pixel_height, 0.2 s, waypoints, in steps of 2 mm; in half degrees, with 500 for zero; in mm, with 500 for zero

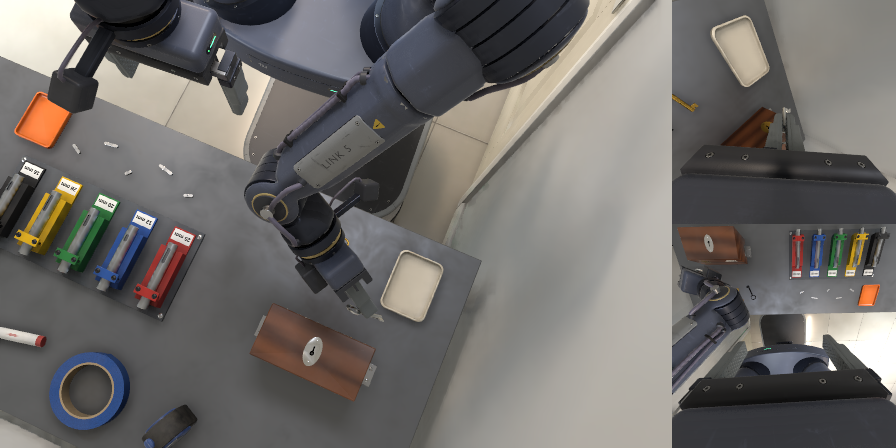R -154 515 256, 0 100 0, -94 0 34, 110. L 39 770 52, 46 68 -56, 39 -73 -56, 5. Camera 1716, 0 98 21, 100 0 0

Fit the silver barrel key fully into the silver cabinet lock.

R182081600500500500500 L359309481488471524495
